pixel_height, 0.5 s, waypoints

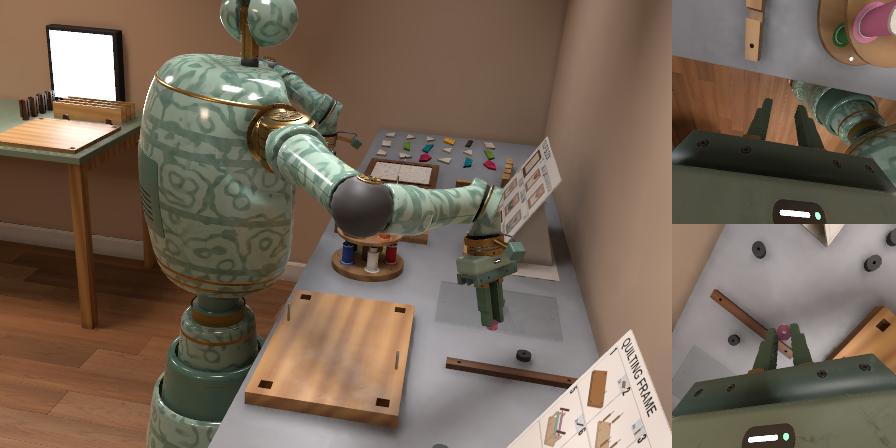R 320 624 1124, 19 95 -23, -77 0 -64, 19. L -1 632 1788, -1 100 0, -22 0 -98, 33. Base. Camera 778, 2 38 93, 100 -6 0

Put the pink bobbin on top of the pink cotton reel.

R462279166500475501495 L306187115500497500500 B500500500
